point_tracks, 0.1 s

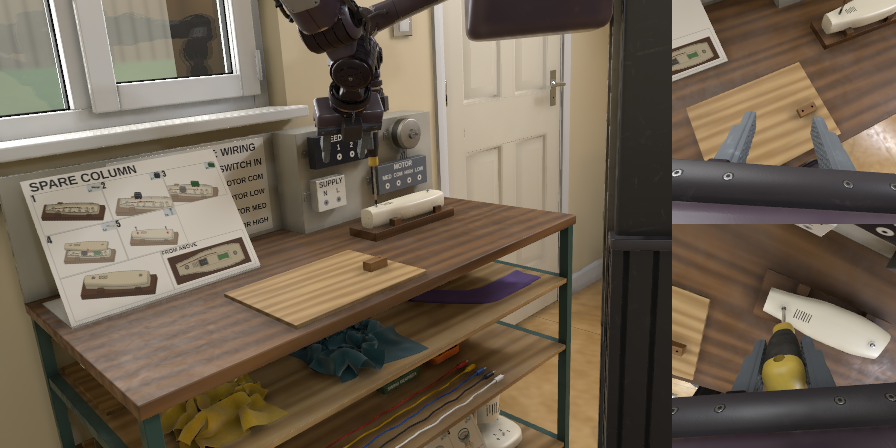R 89 -201 1486, 8 96 26, 38 -27 89, 33. L 14 -130 1084, -6 56 82, 98 -12 16, 55. Base. Camera 1182, -8 -96 -26
0: (367.7, 93.0, 1.454)
1: (367.5, 143.8, 1.462)
2: (374.3, 140.6, 1.509)
10: (348.0, 102.9, 0.985)
11: (362.7, 149.0, 1.090)
12: (322.6, 153.3, 1.078)
base: (0.000, 0.000, 0.000)

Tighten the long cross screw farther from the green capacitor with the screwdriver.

0: (368.1, 94.3, 1.455)
1: (368.1, 144.0, 1.481)
2: (374.1, 142.8, 1.493)
10: (348.0, 102.9, 0.986)
11: (362.7, 149.0, 1.090)
12: (322.6, 153.3, 1.078)
